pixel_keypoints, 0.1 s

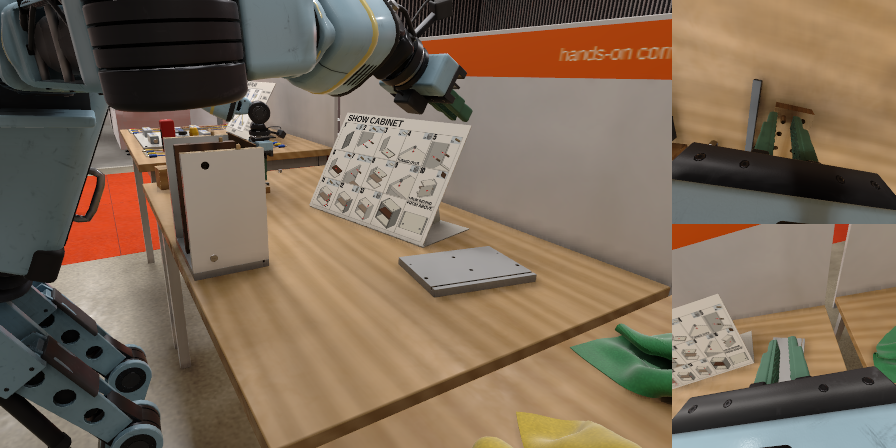R 188 -173 665, 72 32 62, 56 28 -78, 14. L -247 -160 1445, 0 94 33, 48 29 -83, 20. Base. Camera 1139, 1 -94 -33

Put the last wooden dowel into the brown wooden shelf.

R573269499 L424378502428433502424429502 B500500500
